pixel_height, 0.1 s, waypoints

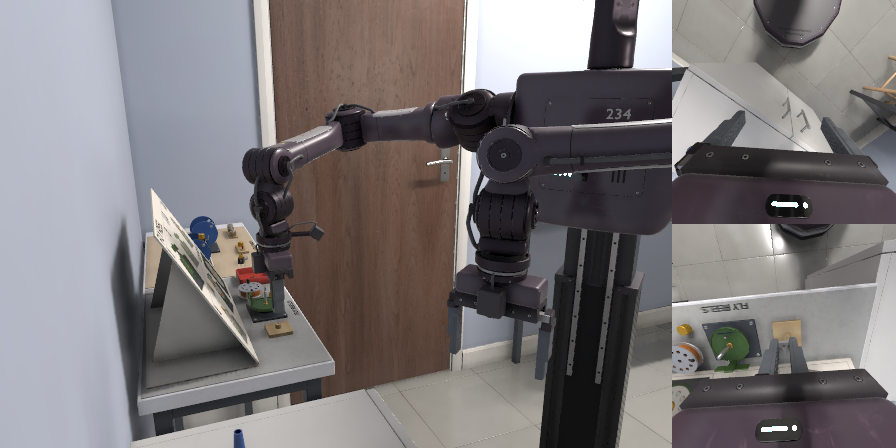R -128 429 951, 0 100 0, 32 0 -95, 14. L 216 371 634, 0 100 0, 81 0 -59, 110. Base. Camera 486, -1 27 96, 100 2 0

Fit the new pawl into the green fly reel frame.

R275289076500499500486 L495355115500500500500 B500500500
